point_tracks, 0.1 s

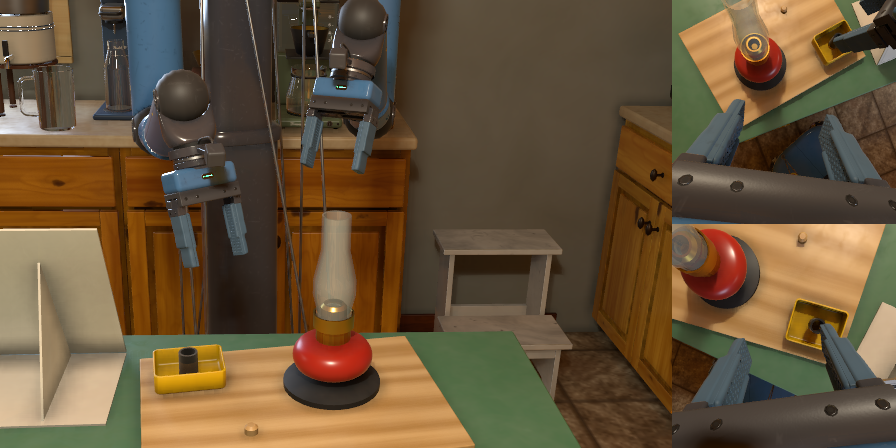R -171 40 1158, 20 98 7, -78 20 -60, 69. L -4 -94 1230, -20 97 -11, -90 -14 42, 75. Base. Camera 643, 3 -94 -35
0: (196.5, 168.2, 1.150)
1: (241.0, 244.8, 1.185)
2: (186.2, 258.7, 1.131)
10: (348.3, 84.0, 1.244)
11: (304.5, 157.0, 1.250)
12: (361.1, 163.7, 1.210)
base: (0.000, 0.000, 0.000)

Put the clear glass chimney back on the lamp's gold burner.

done
